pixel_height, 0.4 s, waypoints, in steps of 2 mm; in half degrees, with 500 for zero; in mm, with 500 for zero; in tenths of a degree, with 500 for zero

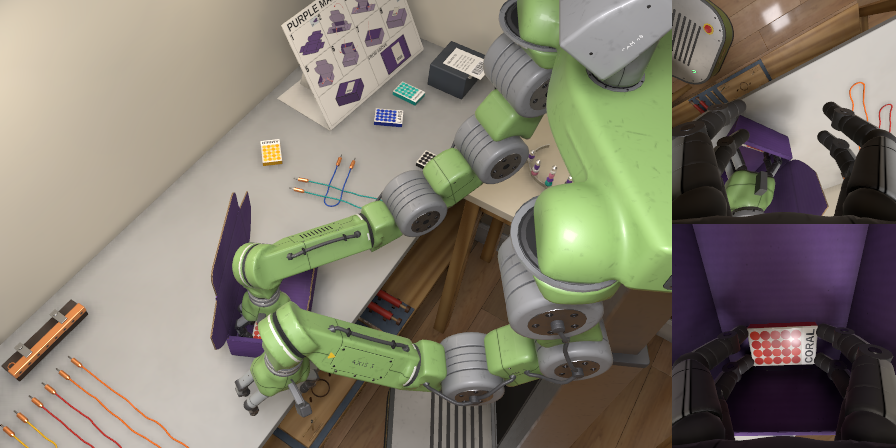R -141 1240 615, 0 100 -1, 99 0 -11, 70, tips 19 -44 147, 18 41 146, -18 42 146, -18 -43 147. L -112 1109 435, -16 98 6, -88 -12 -47, 80, tips 18 48 146, 18 -48 146, -18 -48 146, -18 48 147. Base. Camera 2043, 0 81 58, 100 0 0

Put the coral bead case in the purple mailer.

R271330398500500500504t500497500i500502500m500502500r500497500 L274388467500500500501t500500500i500500500m500500500r500500500 B500500500
